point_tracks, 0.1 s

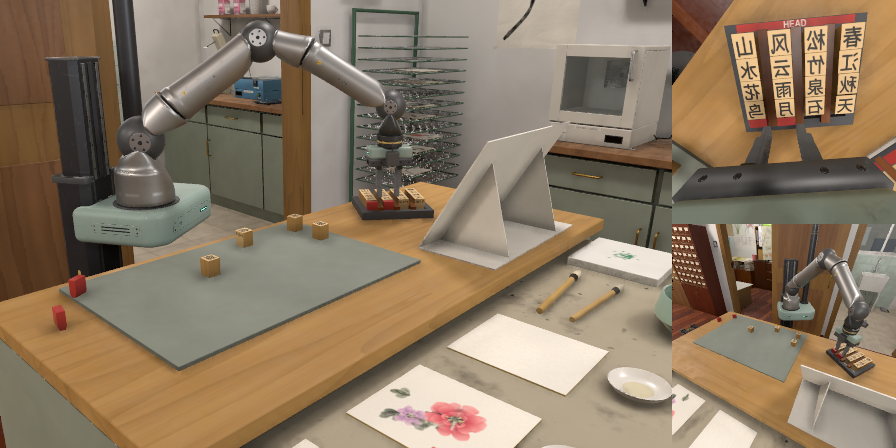R 137 -84 1568, -1 95 30, 99 -4 14, 35. Base. Camera 468, 1 -95 -30
0: (388.5, 145.5, 1.532)
1: (376.8, 191.2, 1.564)
2: (397.2, 190.5, 1.572)
base: (0.000, 0.000, 0.000)

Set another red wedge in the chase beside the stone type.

0: (379.7, 142.6, 1.507)
1: (368.1, 189.2, 1.539)
2: (388.6, 188.3, 1.549)
